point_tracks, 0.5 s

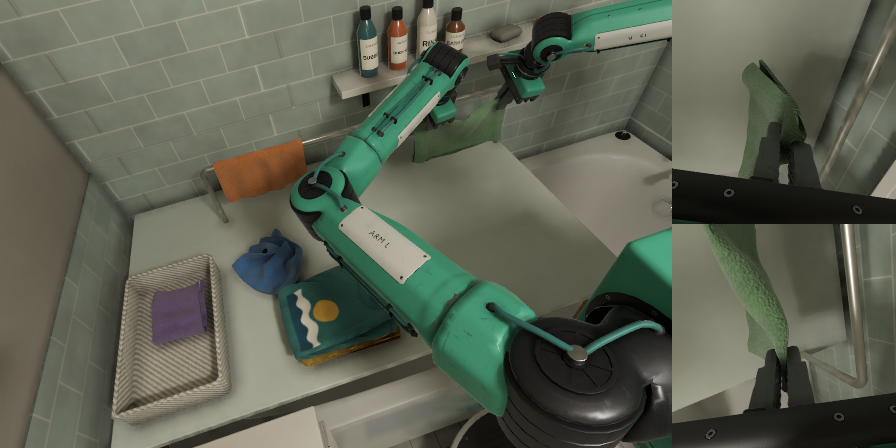R 411 -304 965, -9 32 94, -27 -92 29, 7. L 226 -247 946, 9 28 96, -35 -89 29, 8. Base. Camera 820, -13 -66 -74
0: (526.0, 68.0, 0.851)
1: (501.3, 106.1, 0.961)
2: (497.1, 97.1, 0.968)
10: (435.3, 92.7, 0.831)
11: (424.9, 117.5, 0.950)
12: (429.8, 126.8, 0.942)
base: (0.000, 0.000, 0.000)

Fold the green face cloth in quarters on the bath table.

0: (512.4, 107.0, 0.888)
1: (488.9, 137.8, 0.999)
2: (485.1, 128.8, 1.006)
10: (424.9, 131.8, 0.867)
11: (415.9, 149.7, 0.986)
12: (419.9, 158.2, 0.979)
